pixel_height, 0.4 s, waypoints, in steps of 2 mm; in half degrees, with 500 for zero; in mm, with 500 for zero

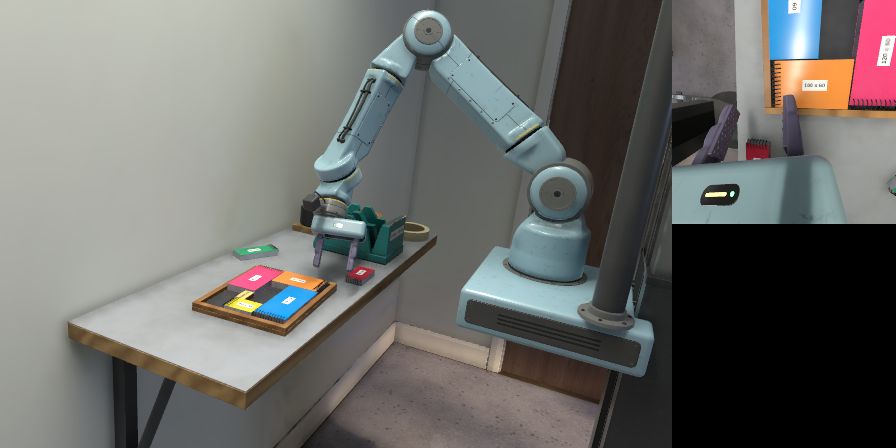R 1 367 998, -11 82 -56, -98 0 20, 54. Camera 1229, 2 28 96, 100 -9 0

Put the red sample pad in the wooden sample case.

R349255424493486501500
